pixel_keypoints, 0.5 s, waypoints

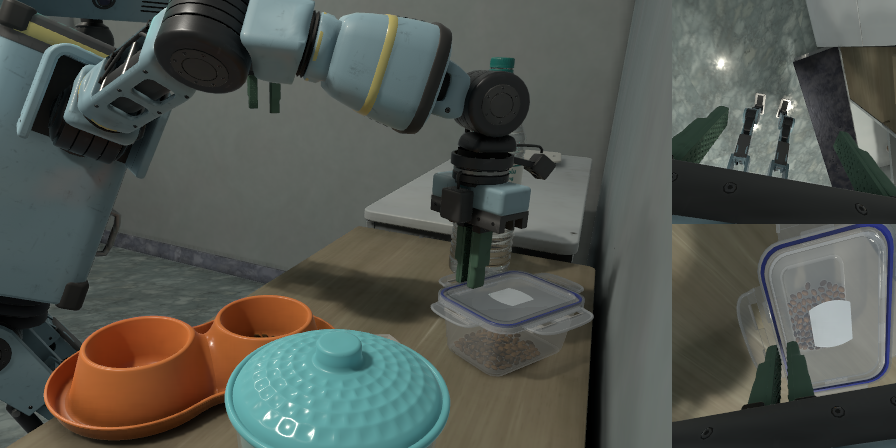R 166 63 639, -1 95 30, 53 26 -81, 8. L -162 -265 1156, -3 95 30, 51 27 -82, 110. Camera 329, 3 -95 -30

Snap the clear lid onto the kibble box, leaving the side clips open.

R642442502626578498638586508 L426238500
